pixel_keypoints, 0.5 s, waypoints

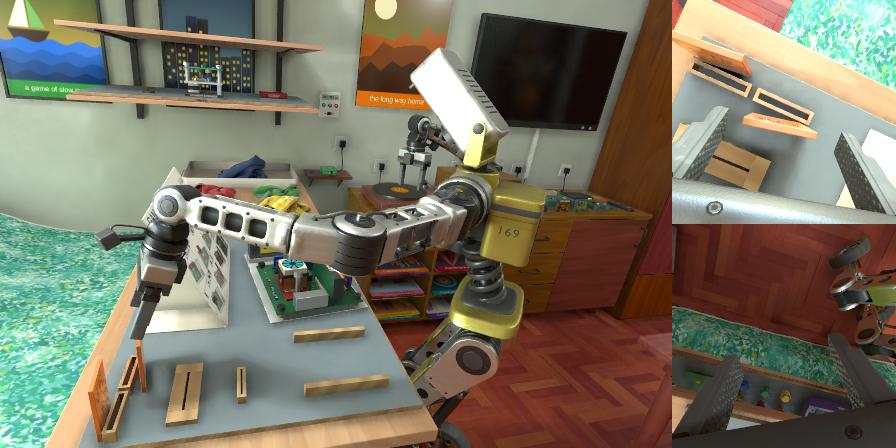R 266 -142 1382, -8 93 37, 69 32 -66, 69. L -337 155 657, -41 90 18, -43 -36 83, 86. Base. Camera 558, 8 -93 -36

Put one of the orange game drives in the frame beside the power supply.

L327583528 B500500500
